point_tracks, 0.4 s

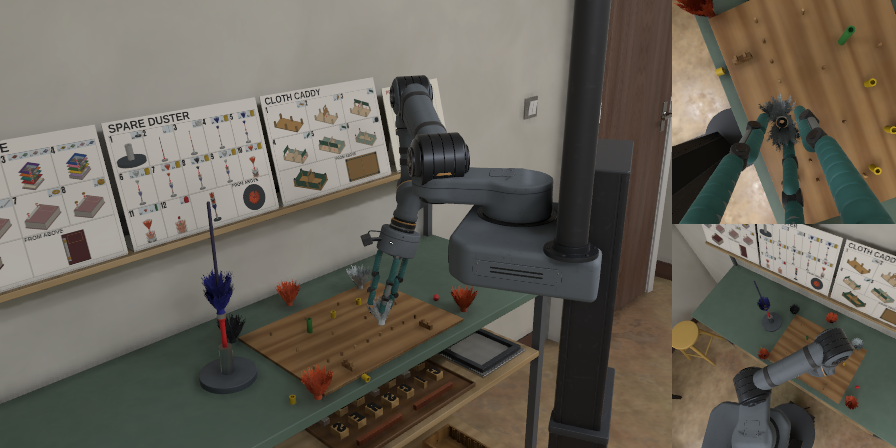R 116 203 1677, -24 95 19, -86 -30 41, 42. Base. Camera 888, -4 -94 -35
0: (392.5, 258.1, 1.655)
1: (391.1, 306.6, 1.664)
2: (369.6, 298.2, 1.690)
base: (0.000, 0.000, 0.000)

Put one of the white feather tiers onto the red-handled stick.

0: (379.4, 233.1, 1.673)
1: (384.1, 279.5, 1.697)
2: (364.8, 272.9, 1.727)
